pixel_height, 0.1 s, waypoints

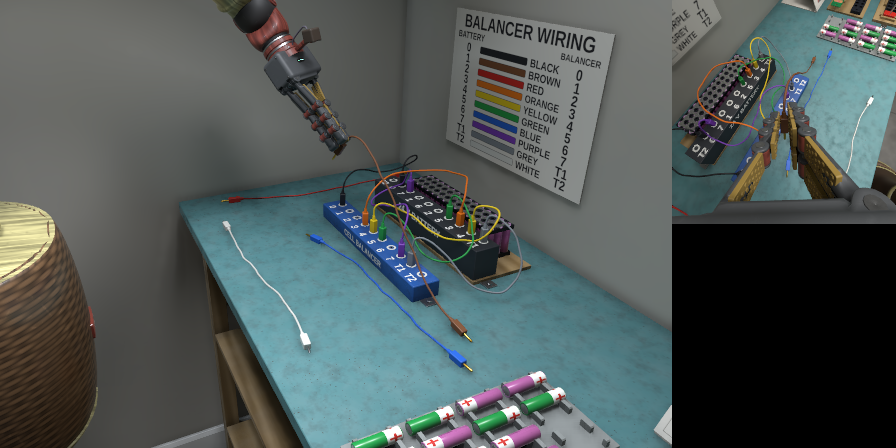R 3 334 1017, 56 74 -38, -57 1 -82, 11. Base. Camera 576, 0 45 89, 100 0 0

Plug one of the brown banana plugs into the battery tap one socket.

R348122261485483474489 B500500500
